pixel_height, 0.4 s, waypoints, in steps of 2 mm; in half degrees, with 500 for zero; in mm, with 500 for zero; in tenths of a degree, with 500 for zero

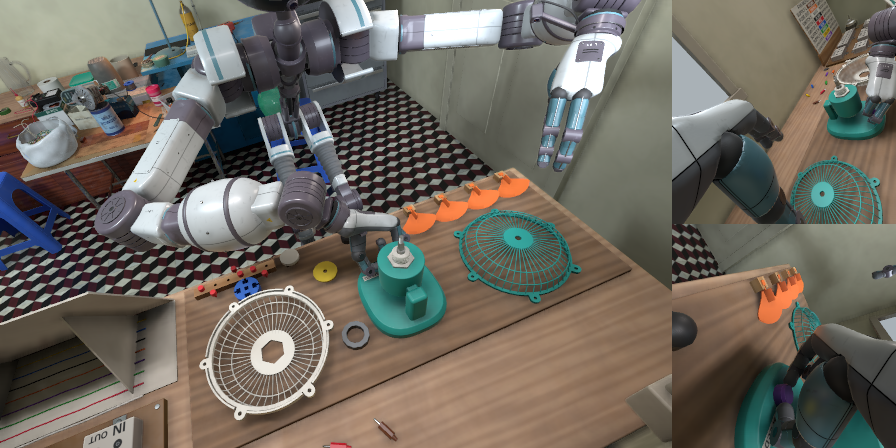R 37 610 422, 27 86 -43, 89 -4 46, 13, tips 23 34 134, 26 78 135, 9 56 79. L 339 393 518, -7 98 -16, 41 17 89, 119, tips 22 14 152, 30 -130 154, 6 -130 154. Base. Camera 1454, -10 73 67, 99 13 0

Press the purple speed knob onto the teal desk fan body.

R385248443500500500512t501493500i499510500m500500507 L549140530 B500500500
